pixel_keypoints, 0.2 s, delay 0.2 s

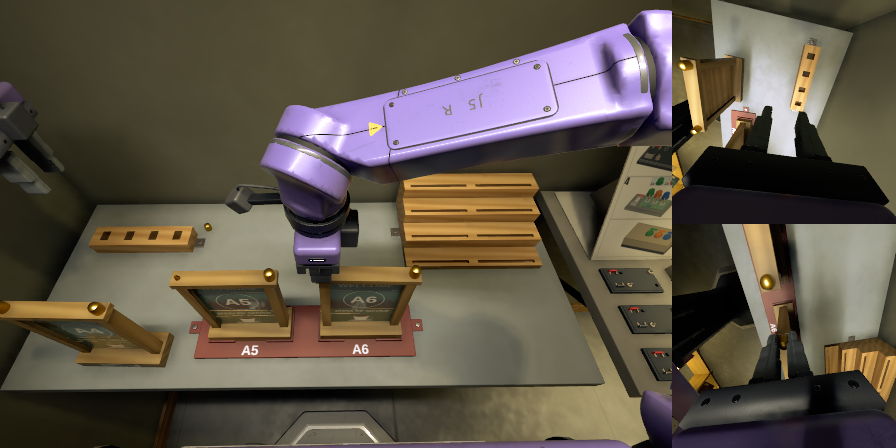R -21 61 462, 0 58 81, -1 -81 58, 15. L -435 -72 487, -1 58 82, -1 -82 58, 34. Head -1 54. Camera 656, 0 -58 -81

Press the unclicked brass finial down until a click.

R481492509484592496485542519 L140321500
